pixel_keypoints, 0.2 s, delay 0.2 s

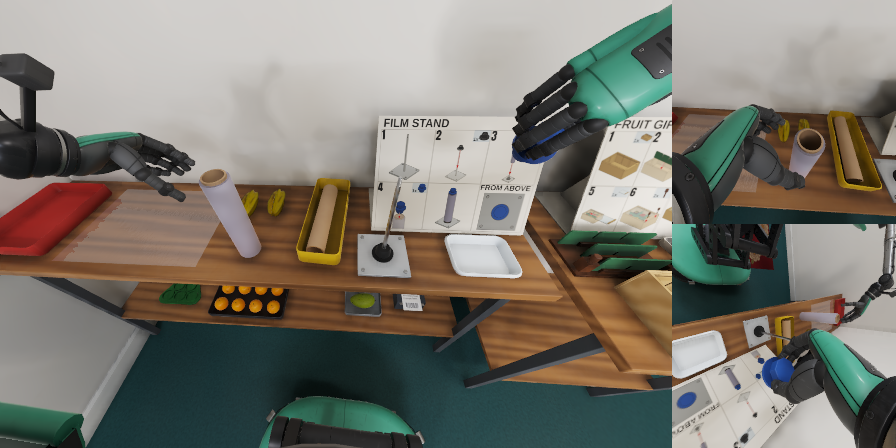R 287 -116 300, 11 11 99, -86 51 4, 33, tips 15 24 124, 21 72 126, 4 73 125, -12 65 122, -28 67 110. L -283 -86 411, 59 41 70, 28 70 -65, 88, tips 15 5 124, 21 -98 125, 4 -98 125, -13 -98 122, -28 -97 106. Base. Head 6 39. Camera 502, -2 -67 -74

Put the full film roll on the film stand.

R835262499724358500699382499t503531490i499480494m501488496l500500500 L264364510345455516354409501t500494500i500504500m500504500r500503500l500503501 B500500500
